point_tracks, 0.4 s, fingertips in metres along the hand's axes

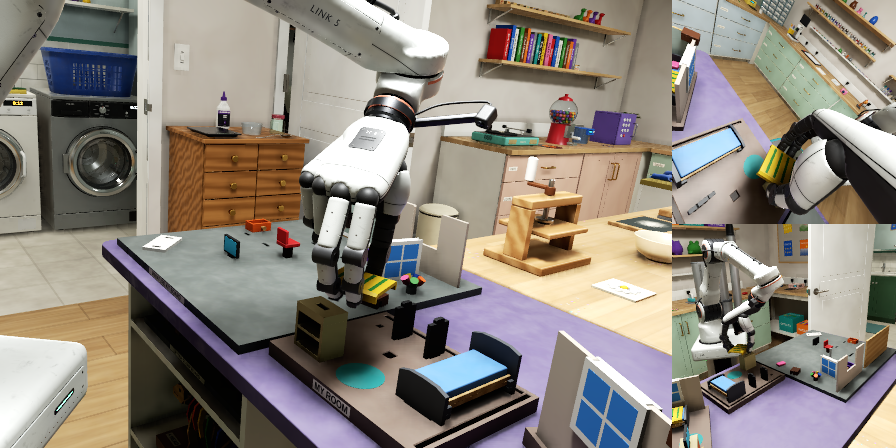R 29 66 699, -10 96 26, -46 18 -87, 58, tips 21 26 177, 33 106 178, 9 106 178, -14 61 79, -31 59 73. Base. Camera 378, 10 -96 -26
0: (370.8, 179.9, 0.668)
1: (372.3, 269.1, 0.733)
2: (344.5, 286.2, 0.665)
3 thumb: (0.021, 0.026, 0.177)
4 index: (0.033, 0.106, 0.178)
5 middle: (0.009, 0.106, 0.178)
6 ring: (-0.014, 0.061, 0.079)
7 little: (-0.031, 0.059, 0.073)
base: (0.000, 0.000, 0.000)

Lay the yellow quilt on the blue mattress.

0: (395.4, 191.1, 0.654)
1: (385.8, 281.4, 0.715)
2: (380.7, 299.9, 0.654)
3 thumb: (0.022, 0.034, 0.176)
4 index: (0.033, 0.102, 0.178)
5 middle: (0.009, 0.102, 0.177)
